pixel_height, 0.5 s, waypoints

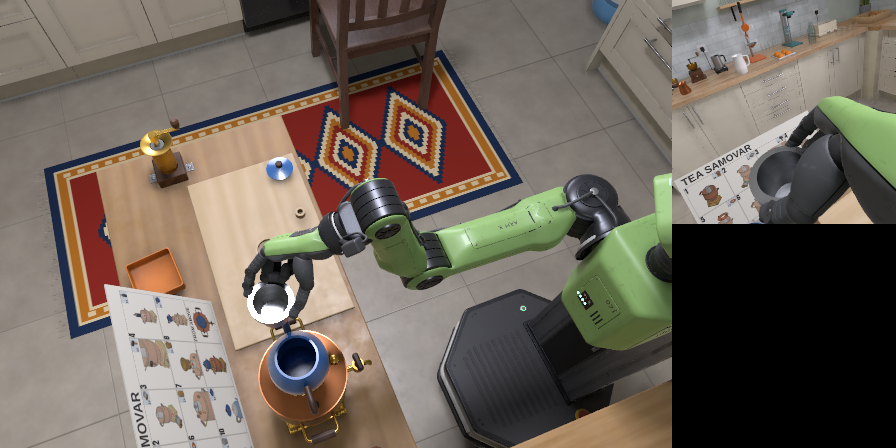R -107 813 277, -30 70 -65, -91 -1 42, 41, tips 15 10 124, 14 88 126, 6 45 62, -10 43 56. Camera 1249, -1 89 45, 100 1 0

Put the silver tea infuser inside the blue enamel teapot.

R295344419501484499485t502534493i503466495m500500500r500500500
